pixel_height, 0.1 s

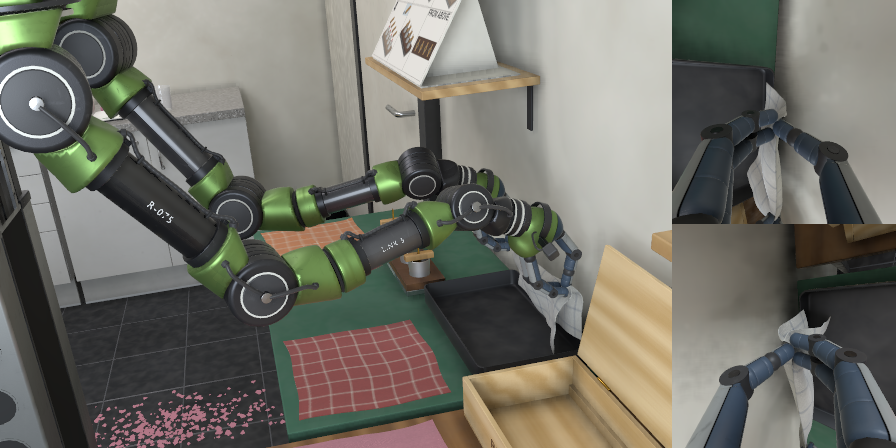R 331 555 1046, 49 87 8, -86 50 -14, 0, tips 0 2 142, 12 15 146, -12 17 145. L 284 557 1249, 50 86 8, 85 -50 15, 0, tips 0 -3 142, 12 -15 145, -12 -17 145. Base. Camera 695, -4 37 93, 100 10 0

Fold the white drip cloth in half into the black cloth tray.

R562284133500500500500t500509495i500491497m500494498 L504241130500500500500t500492495i500509497m500505499 B500500500
